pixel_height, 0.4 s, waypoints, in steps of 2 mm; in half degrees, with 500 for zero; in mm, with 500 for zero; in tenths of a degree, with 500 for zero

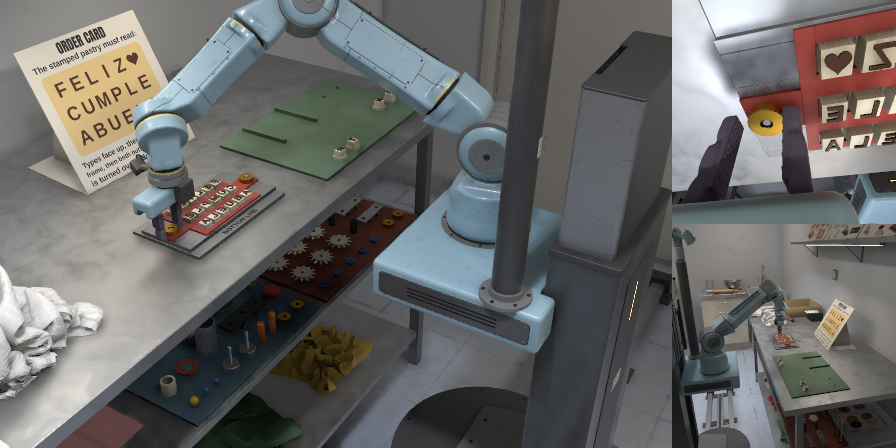R -301 852 1320, 2 100 0, 50 -1 86, 35. Base. Camera 1739, -1 55 84, 100 1 0

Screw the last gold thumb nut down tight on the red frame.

R174221443500501500486
